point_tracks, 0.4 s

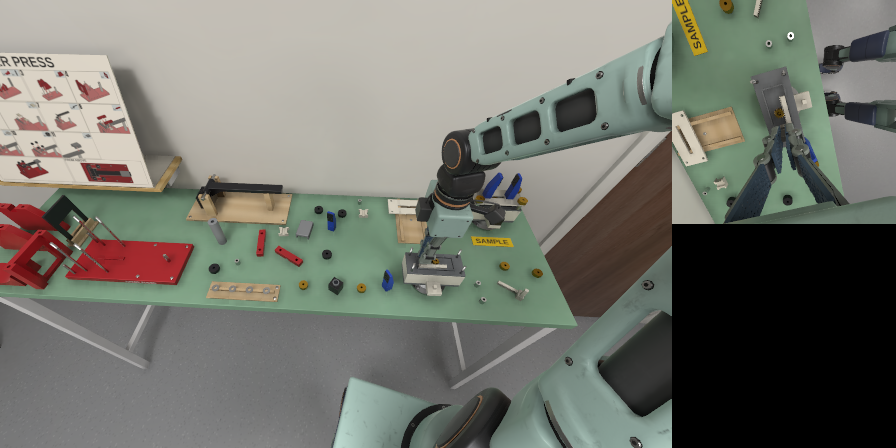R 204 68 646, -1 64 77, -6 77 -64, 7. Base. Camera 653, 0 -64 -77
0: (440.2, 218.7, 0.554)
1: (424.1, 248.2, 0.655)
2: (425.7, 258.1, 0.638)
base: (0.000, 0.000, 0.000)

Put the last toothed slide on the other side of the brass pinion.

0: (440.3, 219.1, 0.553)
1: (423.7, 245.5, 0.660)
2: (426.3, 261.8, 0.632)
